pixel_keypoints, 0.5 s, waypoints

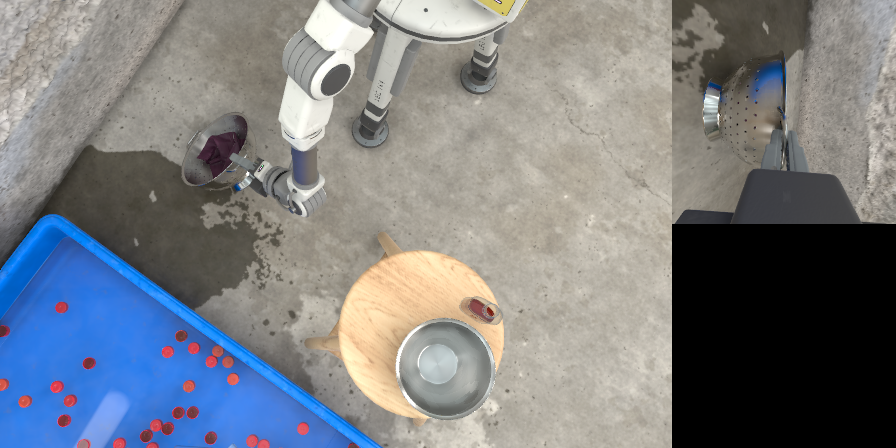R -225 -146 1277, -68 -38 62, -46 -44 -77, 5. Camera 1438, -1 -15 -99

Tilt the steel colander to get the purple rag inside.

R437432492424429515405407504
